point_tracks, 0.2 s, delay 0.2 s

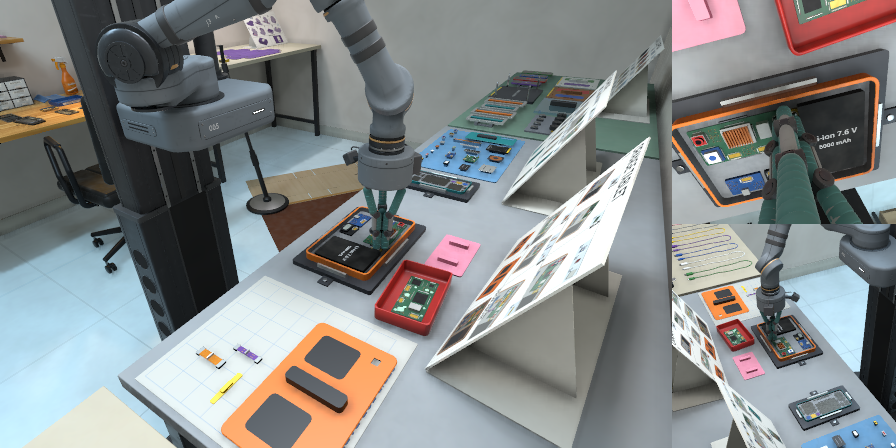R 91 37 810, 1 86 51, -7 51 -86, 3. Base. Camera 488, -2 -85 -52
0: (382.9, 187.8, 0.749)
1: (379.6, 238.0, 0.819)
2: (379.9, 244.1, 0.800)
base: (0.000, 0.000, 0.000)

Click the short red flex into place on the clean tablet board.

0: (382.9, 187.5, 0.748)
1: (379.5, 235.8, 0.826)
2: (380.0, 246.0, 0.793)
